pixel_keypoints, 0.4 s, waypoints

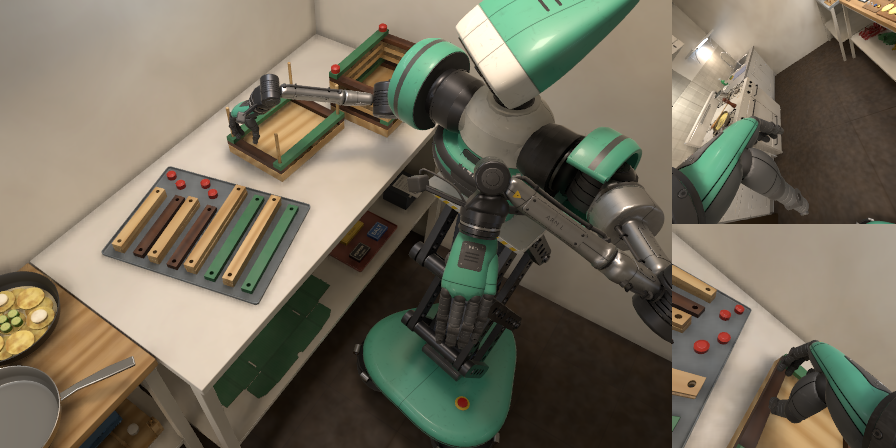R -253 -250 1655, 5 63 77, -83 -41 38, 40, tips 15 19 125, 24 74 126, 6 75 125, -9 40 66, -21 39 59. L 182 129 914, 4 64 77, 31 -74 60, 96, tips 15 12 123, 21 -106 124, 4 -106 125, -13 -107 122, -28 -104 102. Base. Camera 1244, -3 -63 -77

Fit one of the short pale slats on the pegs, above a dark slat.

R354366473371419477357410473t499500500i500500500m500500500r500500500l500500500 L623554500 B500500500
